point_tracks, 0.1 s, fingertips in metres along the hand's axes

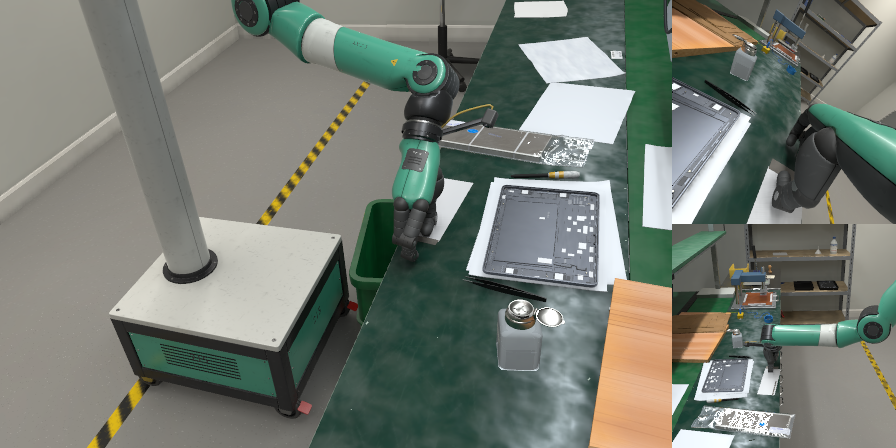R 136 35 1022, 7 87 49, -44 47 -77, 30, tips 21 25 135, 23 96 141, 8 55 93. Camera 633, -11 -81 -57
0: (418.4, 177.6, 0.963)
1: (424.1, 237.0, 1.041)
2: (413.5, 252.2, 1.003)
3 thumb: (0.021, 0.025, 0.135)
4 index: (0.023, 0.096, 0.141)
5 middle: (0.008, 0.055, 0.093)

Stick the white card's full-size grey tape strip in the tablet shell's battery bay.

0: (415.0, 188.8, 0.980)
1: (419.8, 246.7, 1.059)
2: (407.7, 263.3, 1.014)
3 thumb: (0.020, 0.018, 0.140)
4 index: (0.023, 0.097, 0.141)
